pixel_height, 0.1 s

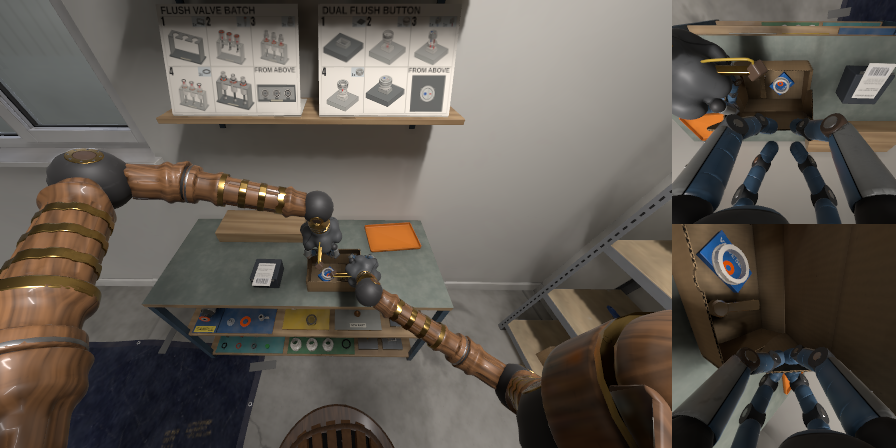R 100 767 564, 1 59 81, 72 -57 40, 0, tips 0 -9 178, 11 -1 178, -1 11 178, -12 1 179. L -47 620 525, 0 94 35, -71 24 -66, 31, tips 0 25 179, 26 0 179, 0 -25 179, -26 0 178. Base. Camera 917, 0 69 72, 100 0 0

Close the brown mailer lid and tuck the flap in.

R359261149500500499499t498523484i470501479m509472480r530497480 L322247278500499500501i500500500m500500500r500500500 B500500500
